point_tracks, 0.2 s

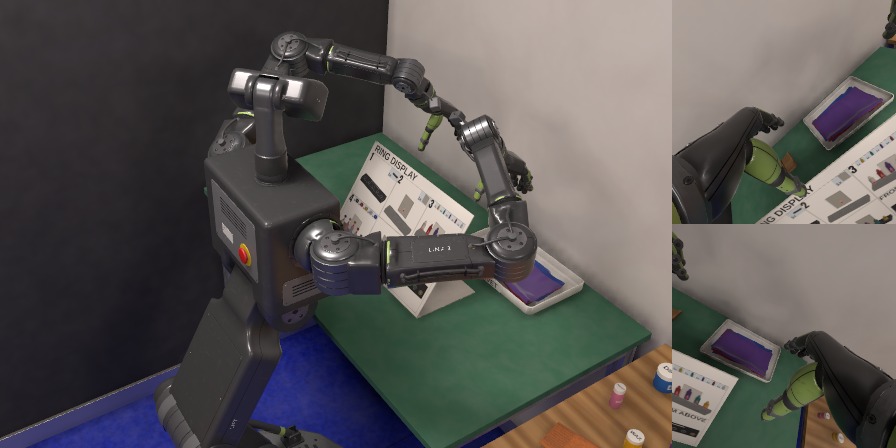R 370 -78 1771, -6 75 66, 87 -28 40, 96, tips 15 -11 123, 21 104 125, 4 104 125, -12 105 122, -28 103 103. L 267 -205 1946, -2 79 61, -92 22 -32, 96, tips 15 10 124, 21 -102 125, 4 -104 125, -13 -105 121, -28 -103 103. Base. Camera 1347, 1 -81 -59
0: (507.2, 146.3, 1.692)
1: (476.2, 195.8, 1.748)
2: (516.3, 182.3, 1.794)
3: (0.015, -0.011, 0.123)
4: (0.021, 0.104, 0.125)
5: (0.004, 0.104, 0.125)
6: (-0.012, 0.105, 0.122)
7: (-0.028, 0.103, 0.103)
10: (446.3, 99.0, 1.873)
11: (420.7, 145.9, 1.927)
12: (461.1, 137.2, 1.964)
13: (0.015, 0.010, 0.124)
14: (0.021, -0.102, 0.125)
15: (0.004, -0.104, 0.125)
16: (-0.013, -0.105, 0.121)
17: (-0.028, -0.103, 0.103)
base: (0.000, 0.000, 0.000)

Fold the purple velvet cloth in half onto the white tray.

0: (507.6, 146.5, 1.693)
1: (476.6, 195.9, 1.749)
2: (516.5, 182.5, 1.795)
3: (0.015, -0.011, 0.124)
4: (0.021, 0.103, 0.125)
6: (-0.012, 0.104, 0.122)
10: (446.7, 99.2, 1.873)
11: (421.1, 146.0, 1.928)
12: (461.5, 137.3, 1.965)
13: (0.015, 0.011, 0.124)
14: (0.021, -0.104, 0.125)
16: (-0.012, -0.105, 0.121)
base: (-0.056, 0.018, 0.002)
